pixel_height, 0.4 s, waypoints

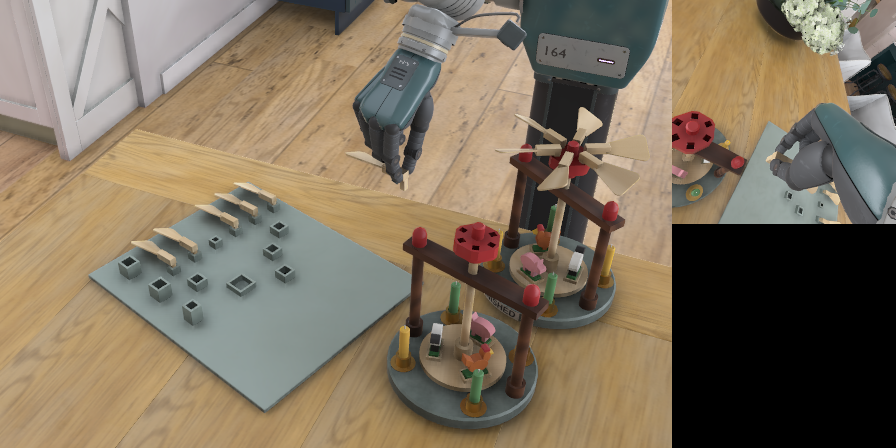R 78 582 849, 4 100 1, -68 3 -73, 0, tips 17 36 124, 17 57 126, 7 45 62, -10 43 56, -22 41 51. Base. Camera 869, 0 62 79, 100 0 0

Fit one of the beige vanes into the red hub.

R459196281501500500500t502514495i502484494m500500500r500500500l501499501 B500500500
